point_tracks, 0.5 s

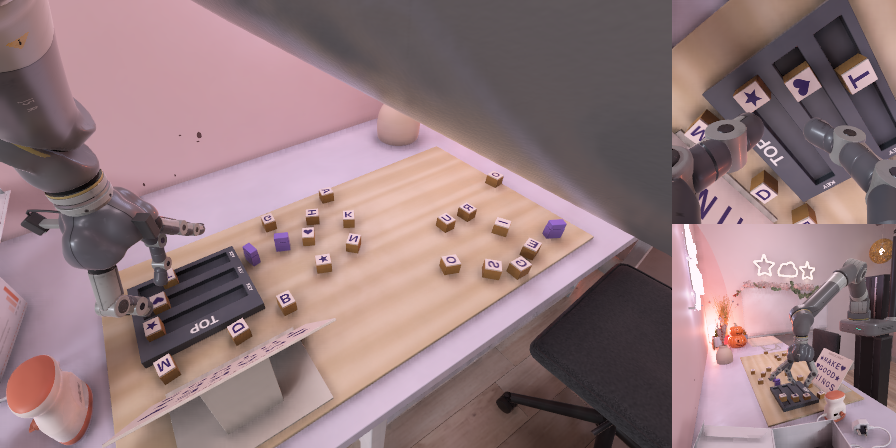R -280 98 533, 5 72 70, 11 -70 71, 30, tips 0 -28 176, 30 124 157, 0 25 178, -30 121 160. Base. Camera 510, -5 -75 -66
0: (109.9, 232.1, 0.449)
1: (141.1, 301.7, 0.515)
2: (156.9, 274.4, 0.551)
3: (0.000, -0.028, 0.176)
4: (0.030, 0.124, 0.157)
5: (0.000, 0.025, 0.178)
6: (-0.030, 0.121, 0.160)
base: (0.000, 0.000, 0.000)

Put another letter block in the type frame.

0: (102.7, 290.4, 0.401)
1: (131.8, 354.5, 0.473)
2: (166.5, 331.0, 0.494)
3: (0.000, -0.027, 0.176)
6: (-0.030, 0.125, 0.156)
